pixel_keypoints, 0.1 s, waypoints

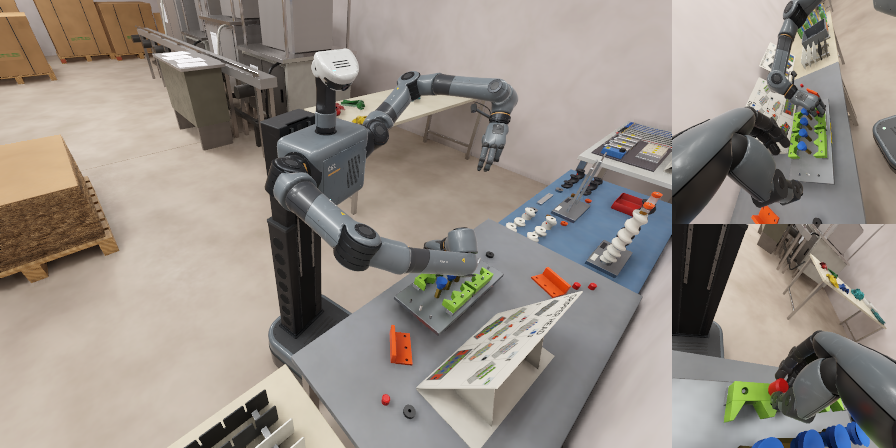R 322 145 1075, 1 80 60, -17 -59 79, 13, tips 17 31 123, 25 62 124, 6 59 124, -14 43 56. L 514 -213 1099, -2 80 60, 32 -57 76, 47, tips 17 -15 124, 26 -78 124, 6 -78 125, -13 -40 66. Base. Camera 898, 2 -79 -61

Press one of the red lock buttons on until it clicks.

R599523504593565508590559499t502517494i499492497m500490495r500500500 L656358500644403497645413504t499500500i500500500m500500500r500500500 B500500500
